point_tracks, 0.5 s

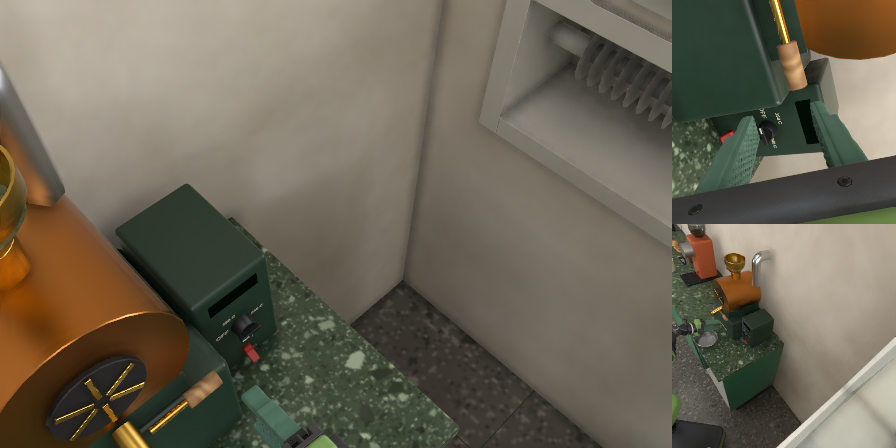R -96 238 851, -63 -40 67, -16 -77 -61, 50. Camera 1960, 0 -60 -80
0: (316.9, 473.8, 0.771)
1: (265.1, 428.1, 0.873)
2: (252.6, 394.7, 0.830)

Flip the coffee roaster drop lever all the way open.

0: (279.6, 455.2, 0.785)
1: (231.5, 414.2, 0.886)
2: (215.6, 381.6, 0.842)
